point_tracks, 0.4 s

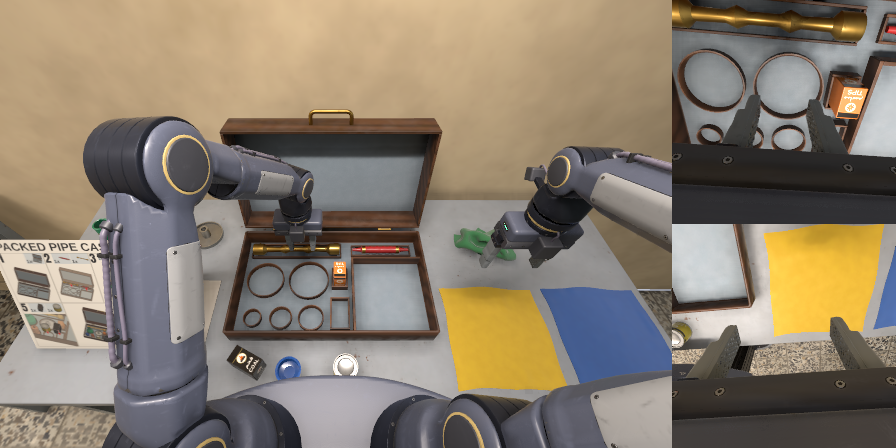R 333 70 579, 0 62 79, 100 0 0, 87. L -88 55 788, 0 62 78, 100 0 -1, 44. Base. Head 0 52. Camera 800, 0 -62 -78
0: (543.7, 220.4, 0.485)
1: (481.5, 259.7, 0.579)
2: (537.4, 259.7, 0.579)
10: (296.4, 214.6, 0.694)
11: (313.6, 244.4, 0.788)
12: (288.9, 244.3, 0.788)
base: (0.000, 0.000, 0.000)
head: (0.000, 0.901)

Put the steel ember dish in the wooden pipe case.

0: (543.7, 220.4, 0.485)
1: (481.6, 259.7, 0.579)
2: (537.5, 259.7, 0.579)
10: (257.4, 207.0, 0.699)
11: (279.1, 237.1, 0.793)
12: (254.6, 237.0, 0.794)
